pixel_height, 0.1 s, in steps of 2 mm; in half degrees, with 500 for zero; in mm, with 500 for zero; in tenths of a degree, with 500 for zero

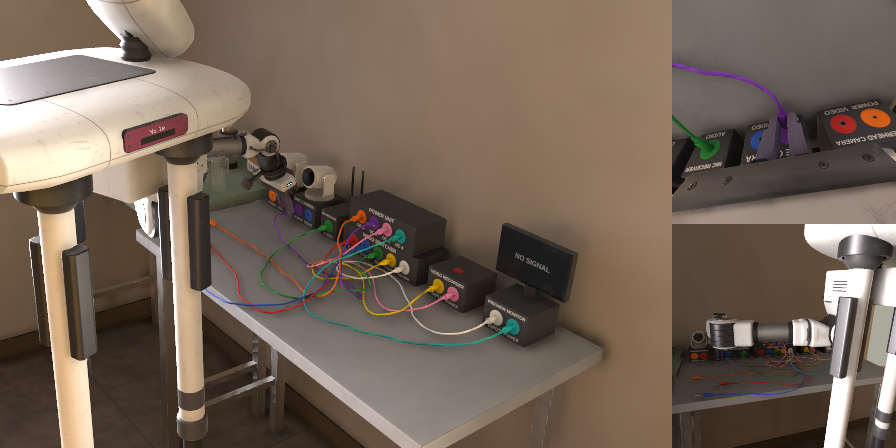R -89 831 2019, 29 93 24, -63 0 77, 12. Base. Camera 1729, 2 40 92, 100 -6 0

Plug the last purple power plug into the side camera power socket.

R288207449500500500488
